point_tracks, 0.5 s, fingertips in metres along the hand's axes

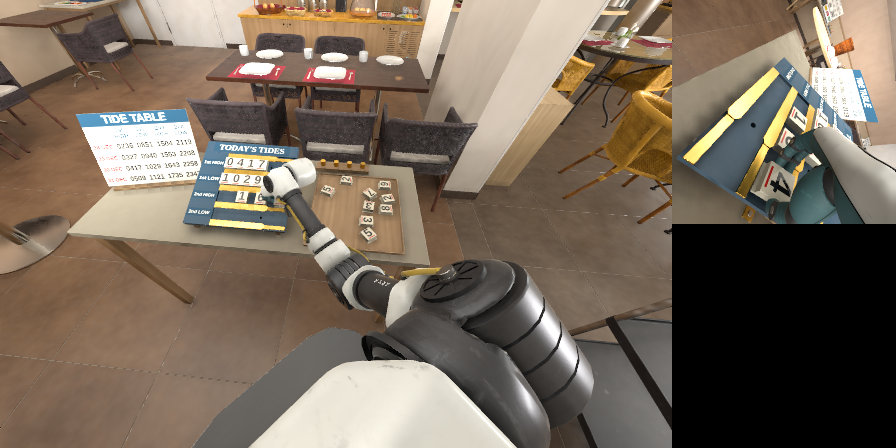R -200 -89 808, 2 21 98, -100 -9 3, 35, tips 14 20 124, 24 69 125, 7 70 125, -10 43 56, -22 42 51. Base. Head -40 50. Camera 674, 2 -62 -78
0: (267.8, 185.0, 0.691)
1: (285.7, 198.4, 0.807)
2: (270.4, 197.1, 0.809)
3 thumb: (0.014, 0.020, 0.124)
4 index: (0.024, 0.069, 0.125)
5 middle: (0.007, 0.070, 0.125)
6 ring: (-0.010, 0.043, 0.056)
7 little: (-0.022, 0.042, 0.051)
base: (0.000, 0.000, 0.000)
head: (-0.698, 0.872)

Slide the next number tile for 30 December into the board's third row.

0: (267.5, 183.1, 0.700)
1: (283.0, 199.5, 0.814)
2: (272.0, 198.6, 0.815)
3 thumb: (0.016, 0.038, 0.121)
4 index: (0.023, 0.061, 0.123)
5 middle: (0.006, 0.061, 0.123)
6 ring: (-0.010, 0.044, 0.055)
7 little: (-0.021, 0.041, 0.051)
head: (-0.695, 0.870)
